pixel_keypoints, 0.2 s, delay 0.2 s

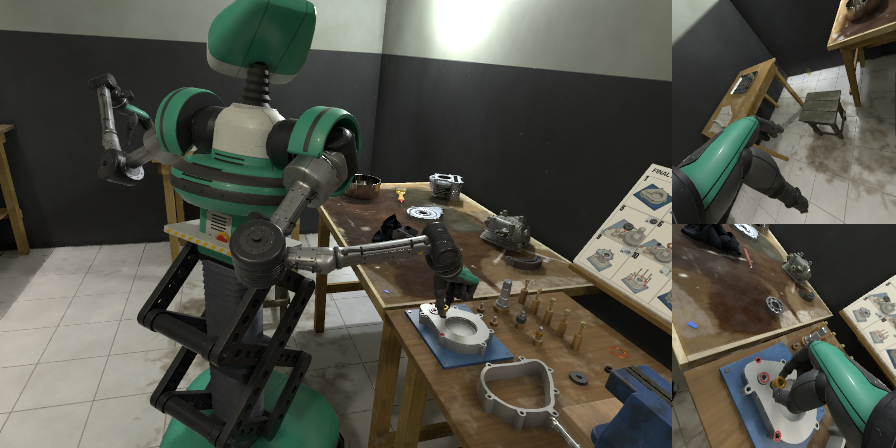R 242 183 931, -6 91 40, 69 -25 67, 6, tips 14 32 125, 16 61 125, 6 45 63, -10 43 56, -22 42 51. L -696 -300 1498, -6 92 39, -50 31 -81, 96, tips 15 12 123, 21 -106 124, 4 -106 125, -13 -107 122, -28 -104 102. Base. Camera 581, 6 -92 -39

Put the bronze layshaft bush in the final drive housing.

R617552501605625504610621499t502512496i502488497m500500500r500500500l500500500 L302323500 B500500500
